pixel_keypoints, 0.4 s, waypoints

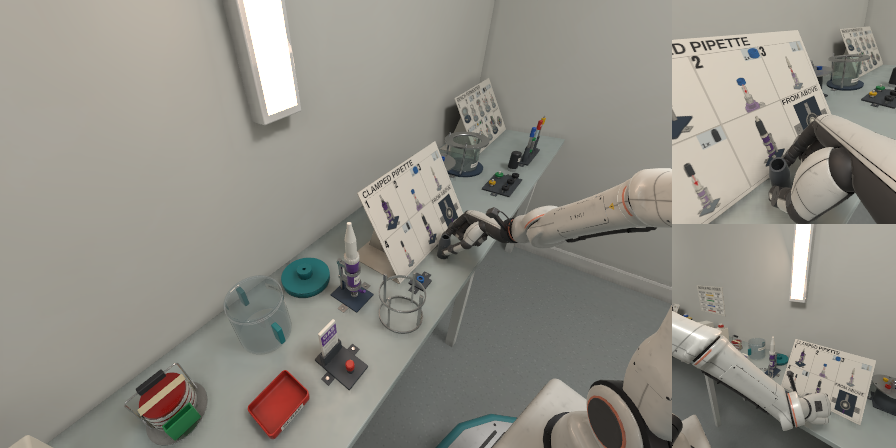R 346 68 950, -57 60 57, 13 -61 78, 14, tips 21 43 176, 22 93 178, 9 64 89, -14 61 79, -31 59 72. Base. Camera 702, -9 -79 -60

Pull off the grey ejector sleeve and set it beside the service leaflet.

R640497500609538496607524504t500497499i498504499m500500500r501500500l500500500
